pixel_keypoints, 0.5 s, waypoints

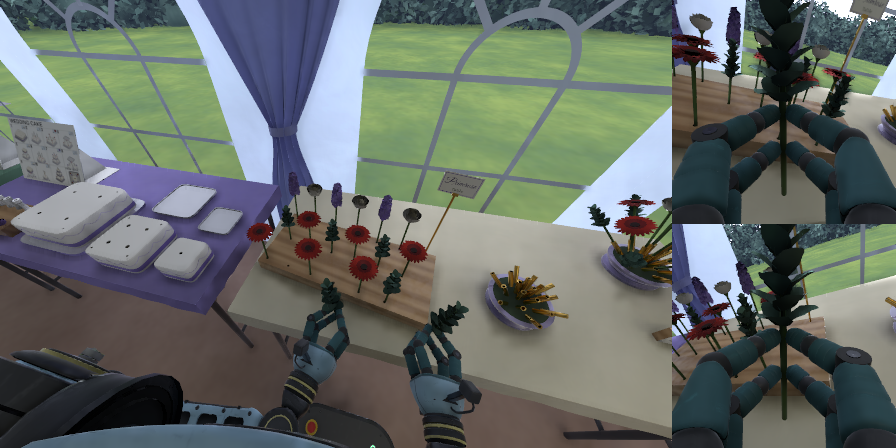R 192 233 465, 16 -62 77, 94 32 6, 2, tips 19 -10 131, 19 9 131, -19 9 131, -19 -10 131. L -1 211 515, 42 -59 69, 90 14 -42, 2, tips 19 8 131, 19 -10 130, -19 -10 131, -19 9 131. Base. Camera 681, 0 -69 -72

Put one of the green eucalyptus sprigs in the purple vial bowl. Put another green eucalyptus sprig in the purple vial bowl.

R603773501588664501595667500t500503499i500495498m500495498r500506498 L474716500502637503496634497t500498499i500505498m500506498r500495499 B548351504
